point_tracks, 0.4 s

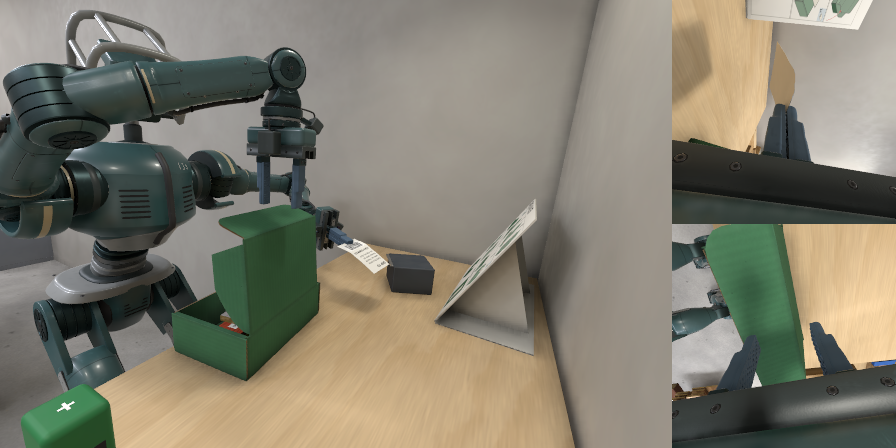R -99 -44 546, -6 97 22, 91 14 -38, 56. L 28 47 777, 61 37 -70, 16 -92 -35, 0. Base. Camera 360, 6 -97 -22
0: (280.7, 127.8, 0.520)
1: (261.7, 195.9, 0.561)
2: (297.9, 200.7, 0.532)
10: (318.9, 223.9, 0.861)
11: (346.8, 238.0, 0.774)
12: (345.4, 245.2, 0.781)
base: (0.000, 0.000, 0.000)

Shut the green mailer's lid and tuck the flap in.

0: (286.7, 130.3, 0.517)
1: (269.3, 199.1, 0.556)
2: (301.3, 203.3, 0.530)
10: (319.0, 223.9, 0.861)
11: (346.8, 238.0, 0.773)
12: (345.4, 245.3, 0.780)
